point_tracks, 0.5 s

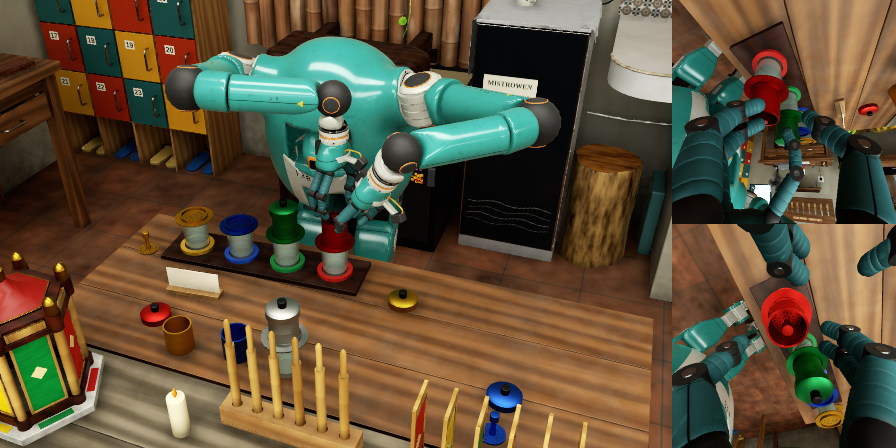R -1 -45 1498, 2 85 53, -62 43 -66, 75, tips 0 -47 145, 12 46 147, -12 46 147. L 28 -3 1431, -38 52 76, -69 39 -61, 38, tips 0 27 145, 12 -28 146, -12 -28 146. Base. Camera 1723, -2 -84 -54
0: (333.3, 150.7, 1.435)
1: (348.2, 192.8, 1.530)
2: (320.1, 211.2, 1.467)
3: (0.000, -0.047, 0.145)
4: (0.012, 0.046, 0.147)
5: (-0.012, 0.046, 0.147)
10: (373.6, 188.0, 1.339)
11: (338.9, 227.0, 1.413)
12: (358.3, 215.7, 1.449)
13: (0.000, 0.027, 0.145)
14: (0.012, -0.028, 0.146)
15: (-0.012, -0.028, 0.146)
base: (0.000, 0.000, 0.000)

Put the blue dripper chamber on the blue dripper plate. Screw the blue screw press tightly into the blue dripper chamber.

0: (332.9, 146.3, 1.428)
1: (347.9, 188.8, 1.524)
2: (319.6, 207.2, 1.461)
10: (353.8, 200.5, 1.278)
11: (334.4, 255.1, 1.339)
12: (354.3, 242.9, 1.372)
13: (0.000, 0.027, 0.146)
14: (0.012, -0.026, 0.147)
15: (-0.012, -0.026, 0.147)
